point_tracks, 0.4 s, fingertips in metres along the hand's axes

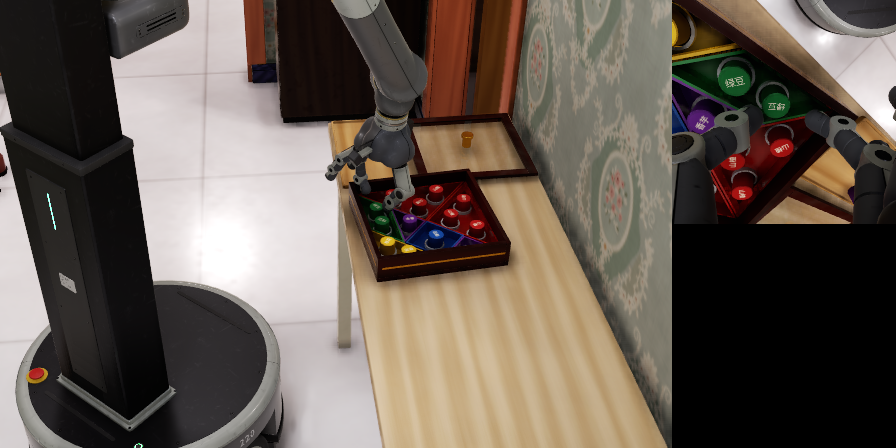R 81 -60 1847, -10 73 68, -69 -54 47, 38, tips 0 -32 176, 30 100 174, 0 30 178, -30 98 174. Base. Camera 1814, 0 -80 -60
0: (385.0, 144.5, 1.765)
1: (387.2, 200.3, 1.833)
2: (365.9, 184.6, 1.860)
3 thumb: (0.000, -0.032, 0.176)
4 index: (0.030, 0.100, 0.174)
5 middle: (0.000, 0.030, 0.178)
6 ring: (-0.030, 0.098, 0.174)
base: (0.000, 0.000, 0.000)

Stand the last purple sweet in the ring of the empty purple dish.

0: (385.4, 113.0, 1.815)
1: (385.5, 168.8, 1.882)
2: (374.9, 151.5, 1.918)
3 thumb: (0.000, -0.030, 0.176)
4 index: (0.030, 0.123, 0.158)
5 middle: (0.000, 0.028, 0.178)
6 ring: (-0.030, 0.121, 0.160)
